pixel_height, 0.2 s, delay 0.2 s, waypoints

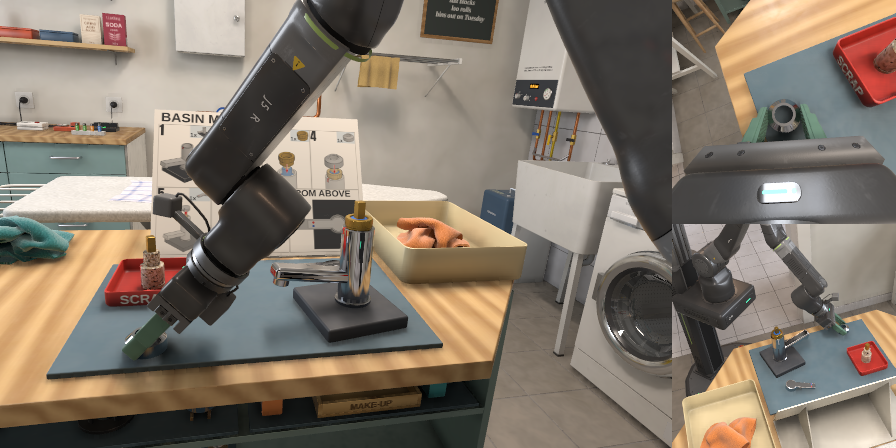R -211 303 484, -65 76 5, 8 1 100, 45. Camera 330, 2 29 96, 100 -6 0

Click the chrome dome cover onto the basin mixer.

R149320045500500499490
